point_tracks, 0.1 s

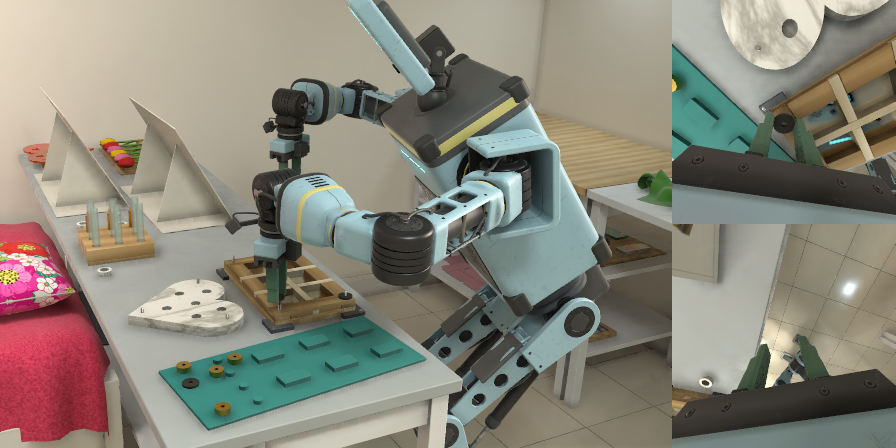R -119 -106 2109, -3 94 34, 54 -28 79, 40. L -114 132 1569, -3 94 34, 33 -31 89, 28. Base. Camera 727, 3 -94 -34
0: (289.1, 136.5, 2.067)
1: (281.9, 184.7, 2.085)
2: (295.5, 179.2, 2.132)
10: (275.9, 233.0, 1.529)
11: (280.6, 286.9, 1.591)
12: (271.0, 296.5, 1.548)
base: (0.000, 0.000, 0.000)

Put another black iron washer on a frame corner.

0: (289.0, 136.6, 2.067)
1: (281.8, 184.7, 2.085)
2: (295.5, 179.2, 2.132)
10: (278.1, 234.6, 1.529)
11: (280.1, 291.3, 1.578)
12: (276.0, 295.3, 1.560)
